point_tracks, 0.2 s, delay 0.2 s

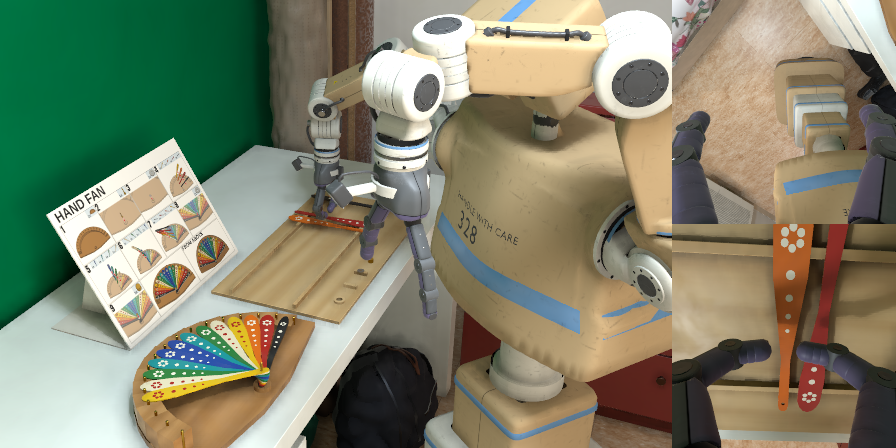R -21 -20 2022, 0 89 45, 39 -42 82, 19, tips 0 -18 130, 0 18 130. L 72 62 991, 0 89 46, -44 -41 80, 126, tips 0 75 146, 0 -74 147. Base. Camera 1678, 0 -89 -46
0: (325.9, 169.1, 1.967)
1: (323.1, 218.0, 2.006)
2: (329.6, 211.3, 2.038)
3: (0.000, -0.018, 0.130)
4: (0.000, 0.018, 0.130)
10: (398.8, 183.6, 0.936)
11: (366.6, 248.9, 1.049)
12: (428.5, 305.5, 0.933)
13: (0.000, 0.075, 0.146)
14: (0.000, -0.074, 0.147)
base: (0.000, 0.000, 0.000)

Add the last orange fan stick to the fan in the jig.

0: (325.9, 173.4, 1.975)
1: (323.0, 222.0, 2.013)
2: (329.5, 215.3, 2.045)
